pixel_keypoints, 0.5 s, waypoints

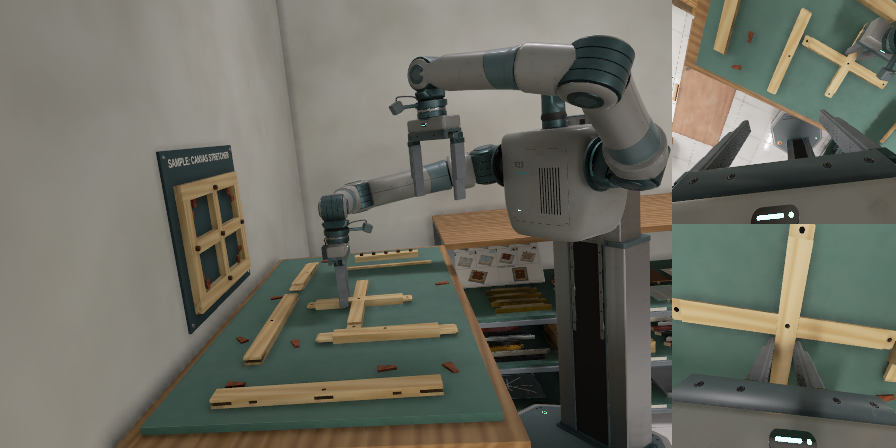R 24 210 1351, 12 98 17, -12 19 -98, 33. L 230 -71 1100, 12 98 17, -46 -10 88, 128. Base. Camera 1314, -12 -98 -17

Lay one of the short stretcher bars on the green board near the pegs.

R503545499509602504506614494 L597373493582453493625457494 B500500500
